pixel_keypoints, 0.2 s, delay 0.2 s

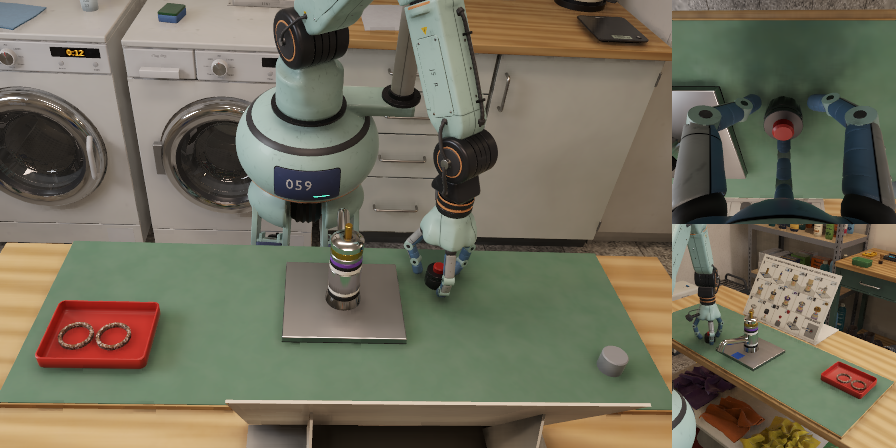R 183 91 1092, -6 78 62, 88 34 -34, 60, tips 0 -38 147, 33 19 146, -33 19 147. Base. Camera 764, 5 -79 -62

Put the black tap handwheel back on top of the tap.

R612496500584564498617585502t500509500i493496500m507496500 B500500500
